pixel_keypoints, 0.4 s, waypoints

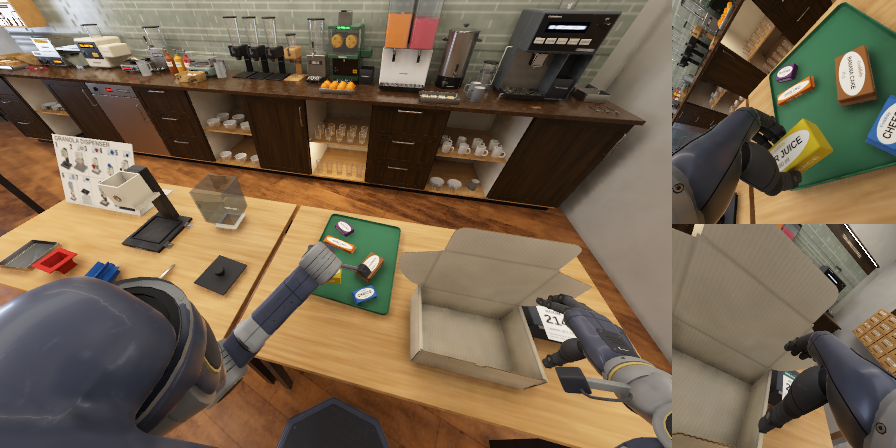R 429 217 455, 10 43 90, 29 -88 38, 96, tips 15 -12 123, 21 106 124, 4 106 125, -13 107 122, -28 104 102. L -40 143 685, -17 68 71, -11 71 -70, 43, tips 16 -15 125, 21 -73 126, 4 -73 126, -13 -73 122, -28 -68 109. Base. Camera 680, 0 -70 -71

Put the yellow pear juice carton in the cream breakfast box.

R765658500 L510546430499591450505570437t499493499i500505499m501504499r500502500l500500500 B500500500
